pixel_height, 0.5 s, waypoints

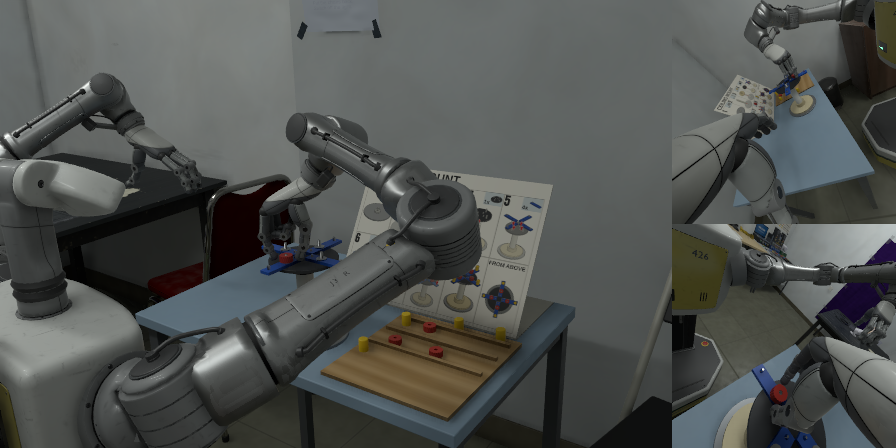R -111 429 1146, 0 100 0, -97 0 26, 19, tips 15 26 134, 16 75 136, 7 47 80, -11 43 71. L -411 377 1430, 0 100 0, -93 0 38, 104, tips 6 35 118, 25 -136 118, 7 -137 118, -12 -138 114. Base. Camera 611, -1 31 95, 100 5 0

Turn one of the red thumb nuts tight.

R285253182500500500481t501508501i500491500m500500500r500500500 L158191235t500500500m500500500r500500500 B500500500
